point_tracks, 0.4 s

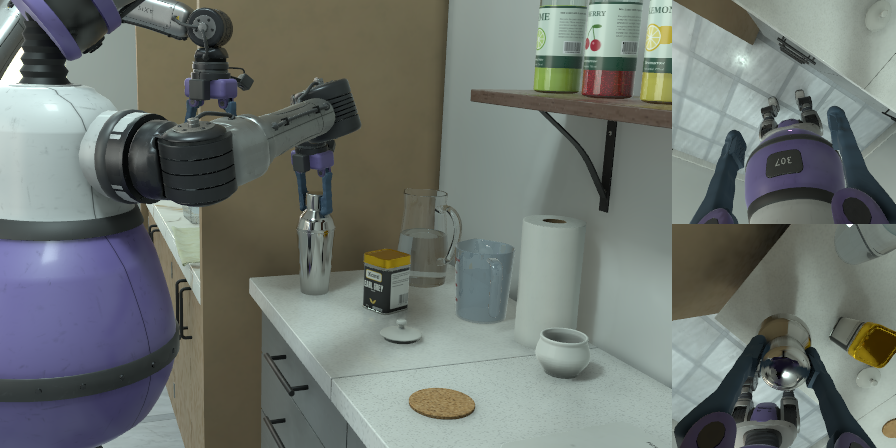R -44 -40 1691, 6 95 32, 75 16 -64, 45. L -226 -141 1426, -2 98 22, 90 11 -42, 100. Camera 519, 3 -98 -21
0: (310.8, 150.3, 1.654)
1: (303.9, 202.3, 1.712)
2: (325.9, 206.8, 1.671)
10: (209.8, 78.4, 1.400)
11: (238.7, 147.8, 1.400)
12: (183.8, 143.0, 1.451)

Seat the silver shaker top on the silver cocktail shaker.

0: (311.1, 150.3, 1.653)
1: (301.4, 201.8, 1.717)
2: (329.2, 207.5, 1.664)
10: (211.5, 79.1, 1.403)
11: (240.0, 148.4, 1.404)
12: (185.2, 143.6, 1.454)
